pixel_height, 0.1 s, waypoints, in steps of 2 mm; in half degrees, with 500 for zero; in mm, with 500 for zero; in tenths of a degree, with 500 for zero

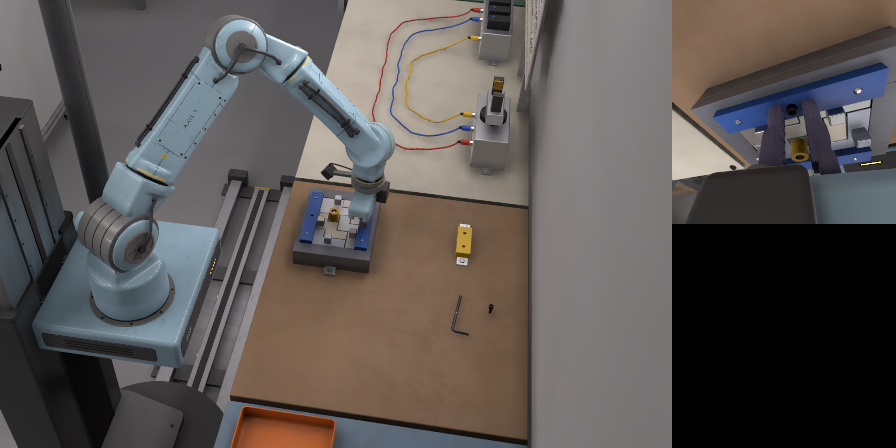R 86 1250 1298, 0 100 0, -27 0 -96, 17. Base. Camera 2163, 1 70 71, 100 -2 0

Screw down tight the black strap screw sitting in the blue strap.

R363214457500440500499 B500501500
